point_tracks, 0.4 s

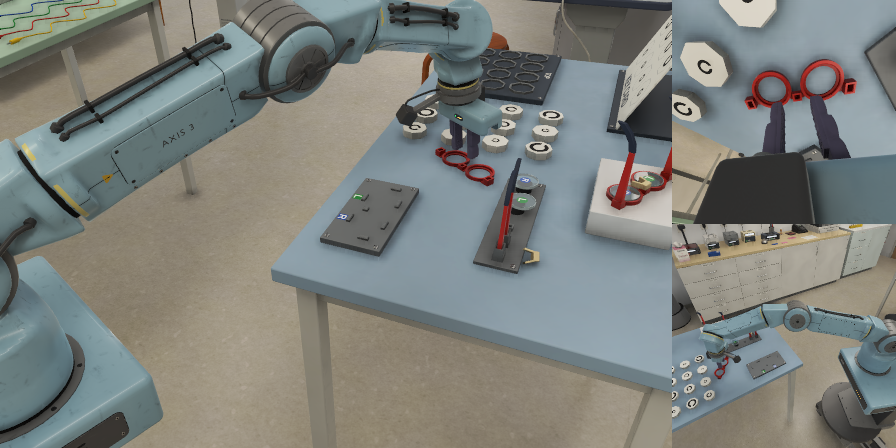R 207 -136 1017, 15 76 64, 54 48 -69, 27. Base. Camera 534, -4 -81 -58
0: (457.0, 76.7, 0.941)
1: (449.1, 136.7, 1.033)
2: (468.1, 147.5, 1.001)
base: (0.000, 0.000, 0.000)

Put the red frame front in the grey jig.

0: (458.6, 82.9, 0.948)
1: (450.7, 141.9, 1.040)
2: (469.5, 152.8, 1.008)
